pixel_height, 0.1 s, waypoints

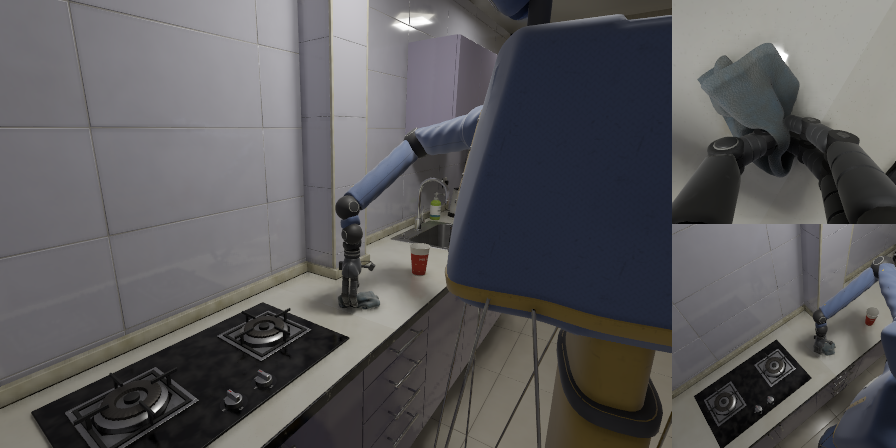R 54 618 1258, 0 100 0, -27 0 -96, 0, tips 0 -9 177, 15 9 178, -15 9 179. Base. Camera 637, 0 25 97, 100 1 0

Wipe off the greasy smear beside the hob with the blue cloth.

R359294015499499500501t500528484i500478489m500477489 B500500500
